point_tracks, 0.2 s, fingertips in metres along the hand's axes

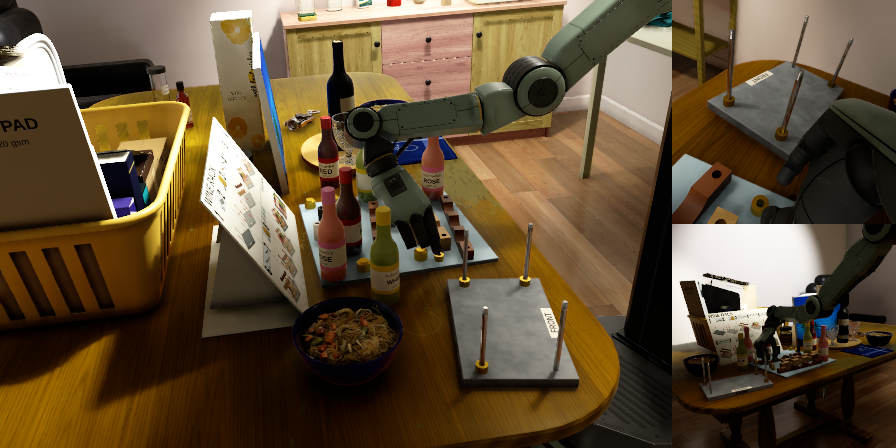R 186 35 1201, 41 77 49, 19 46 -87, 12, tips 20 34 148, 21 79 150, 8 53 90, -13 49 79. Base. Camera 666, -6 -88 -47
0: (408.3, 192.3, 1.142)
1: (427.0, 236.7, 1.215)
2: (432.3, 244.6, 1.187)
3 thumb: (0.020, 0.034, 0.148)
4 index: (0.021, 0.079, 0.150)
5 middle: (0.008, 0.053, 0.090)
6 ring: (-0.013, 0.049, 0.079)
base: (0.000, 0.000, 0.000)

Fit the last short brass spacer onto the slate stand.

0: (413.7, 198.5, 1.150)
1: (431.9, 242.1, 1.223)
2: (437.4, 250.2, 1.195)
4 index: (0.020, 0.079, 0.150)
5 middle: (0.007, 0.053, 0.089)
